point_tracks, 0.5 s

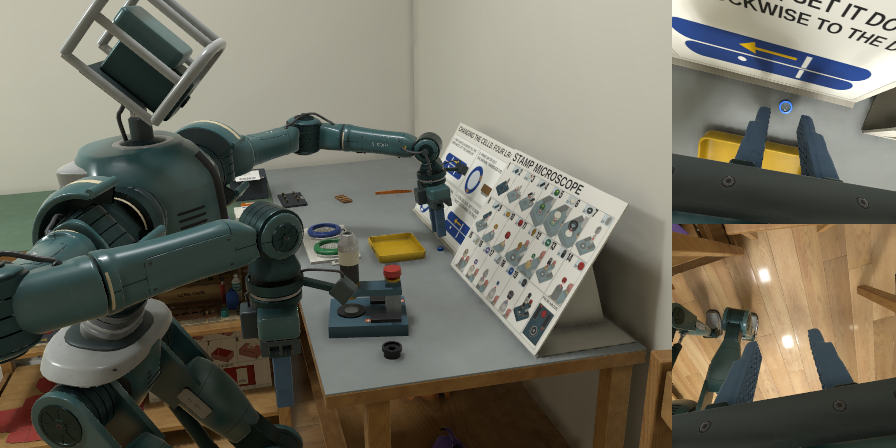R -67 204 832, 5 94 33, 12 32 -94, 47. L 252 13 1602, 18 92 35, 19 32 -93, 28. Base. Camera 616, -5 -94 -33
0: (275.4, 297.9, 0.793)
1: (281.5, 369.1, 0.864)
2: (284.1, 398.3, 0.801)
10: (431.7, 182.0, 1.560)
11: (441.1, 231.3, 1.580)
12: (434.6, 225.0, 1.624)
base: (0.000, 0.000, 0.000)

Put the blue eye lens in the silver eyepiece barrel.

0: (275.5, 297.7, 0.793)
1: (281.5, 369.0, 0.864)
2: (284.1, 398.2, 0.801)
10: (438.5, 181.2, 1.560)
11: (442.3, 231.5, 1.577)
12: (435.8, 225.3, 1.622)
